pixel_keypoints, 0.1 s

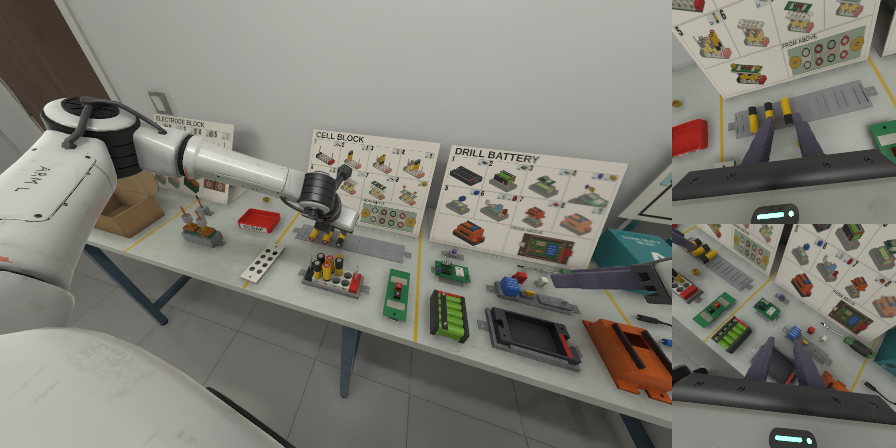R 423 98 401, -12 27 96, 98 -14 16, 36. L 3 12 642, 14 26 96, 92 33 -22, 37. Base. Head 27 40. Camera 515, 0 -77 -64

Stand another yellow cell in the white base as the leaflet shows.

R838575500 L492498530509518522491511523 E499500
